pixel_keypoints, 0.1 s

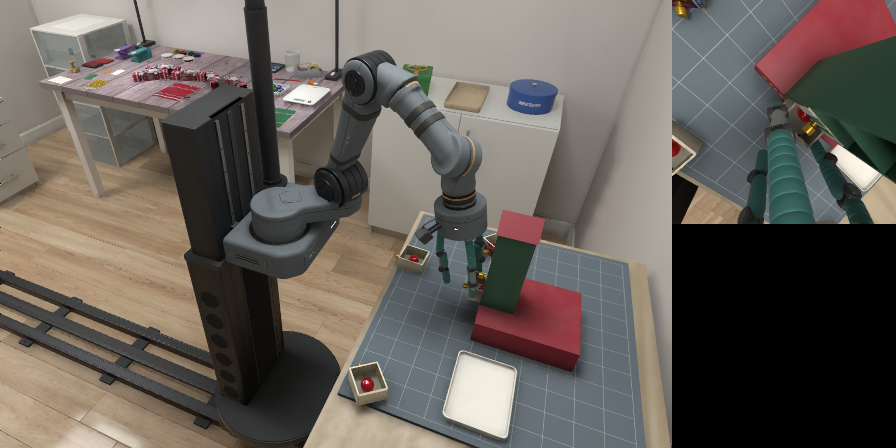R 282 120 1016, 21 83 52, 90 6 -44, 67. Base. Camera 804, 0 -79 -61

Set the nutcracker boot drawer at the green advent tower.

R624514500610578498647583501
